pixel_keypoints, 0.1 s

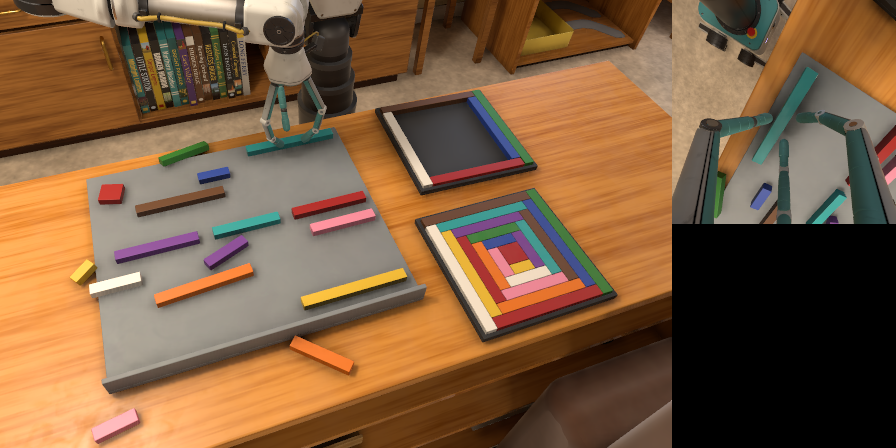R -91 -177 1087, -3 63 78, 34 74 -58, 41, tips 0 -26 200, 23 13 199, -23 13 199. Base. Camera 776, 4 -63 -78

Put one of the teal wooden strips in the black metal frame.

R452302511451362508458388512
